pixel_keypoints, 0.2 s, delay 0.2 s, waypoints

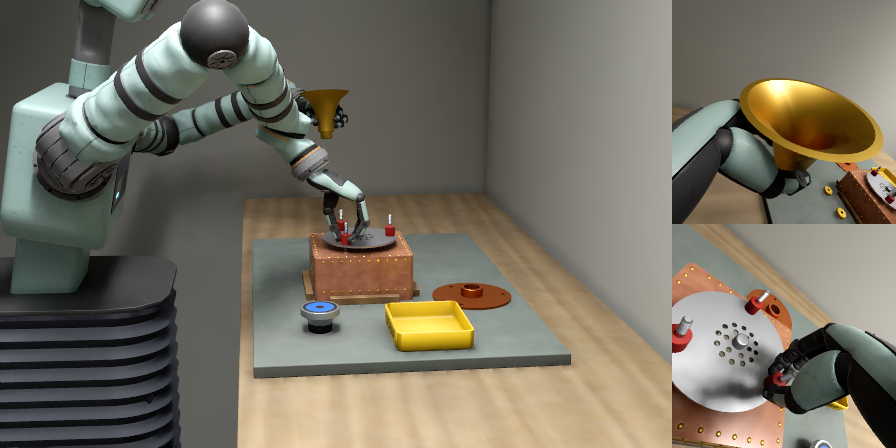R 15 19 1555, 1 97 25, 96 5 -26, 9, tips 13 29 104, 20 50 105, 6 50 105. L -20 -211 1979, 9 53 -84, -100 3 -8, 28, tips 13 -19 104, 20 -58 106, 6 -59 105. Base. Camera 1363, -1 -97 -25

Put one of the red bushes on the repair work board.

R507399499503508498514509499t500505499i499496499m500498499 L485310500482347500498346500t501487497i500507499m500506499 B500500500
